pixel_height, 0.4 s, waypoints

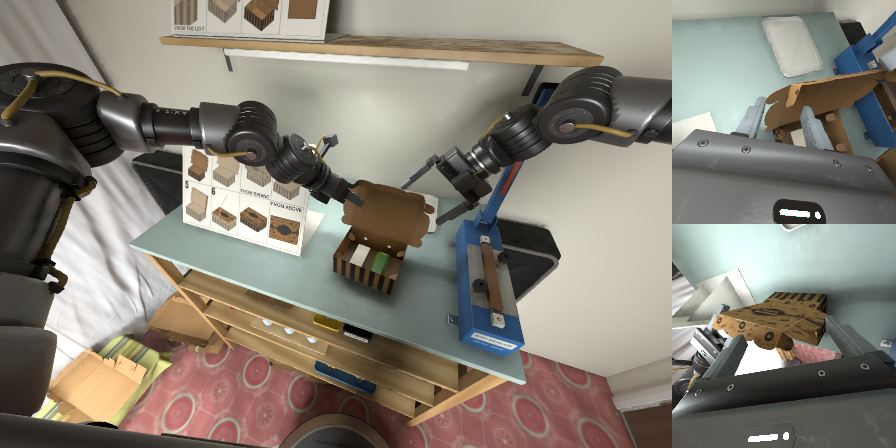R 205 329 418, -60 79 6, 73 58 -36, 110. L 41 358 475, 62 70 35, 59 -13 -79, 50. Base. Camera 513, 0 69 72, 100 0 0

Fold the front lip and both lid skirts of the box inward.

R420204180501488502484 L354196159501491502496
